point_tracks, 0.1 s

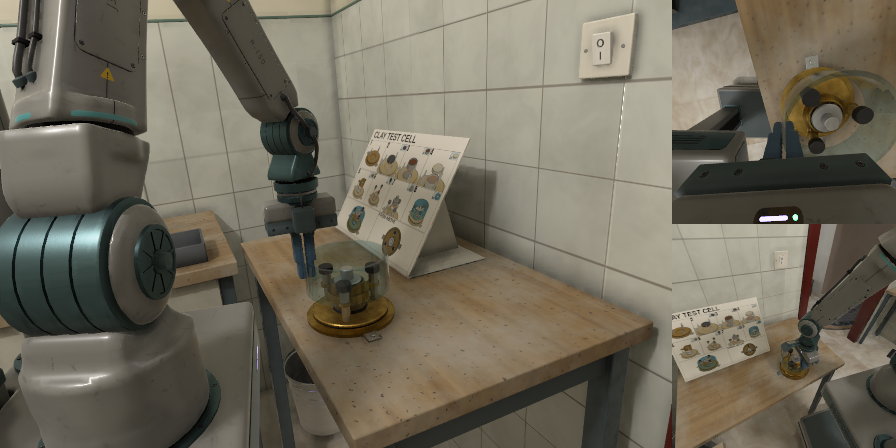R -50 75 698, 9 95 28, 96 -16 23, 5. Base. Camera 372, -9 -95 -30
0: (296.8, 198.2, 0.664)
1: (297.9, 269.8, 0.696)
2: (312.4, 267.1, 0.701)
base: (0.000, 0.000, 0.000)

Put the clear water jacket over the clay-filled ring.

0: (299.0, 214.5, 0.671)
1: (301.6, 284.3, 0.704)
2: (313.3, 281.9, 0.708)
